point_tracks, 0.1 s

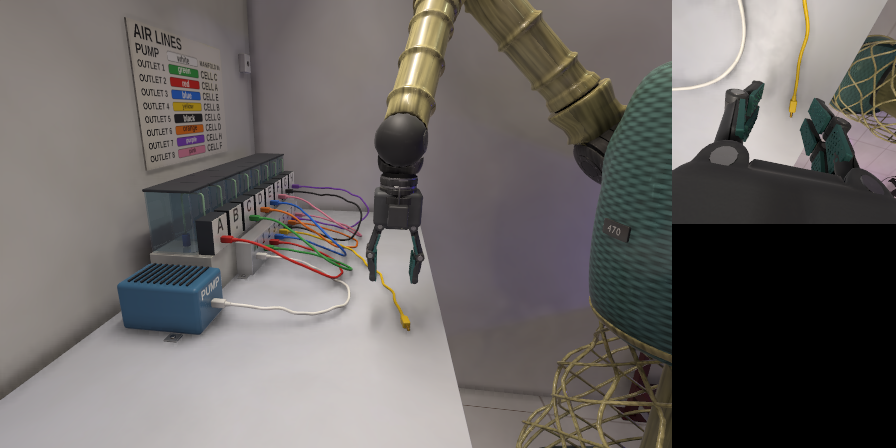R 105 82 692, -1 96 29, 99 4 -10, 60. Base. Camera 379, 1 -96 -29
0: (396.3, 204.3, 0.657)
1: (370.5, 266.7, 0.696)
2: (414.5, 269.2, 0.688)
base: (0.000, 0.000, 0.000)

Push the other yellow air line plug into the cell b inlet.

0: (409.0, 215.4, 0.653)
1: (382.5, 278.9, 0.686)
2: (426.2, 278.9, 0.688)
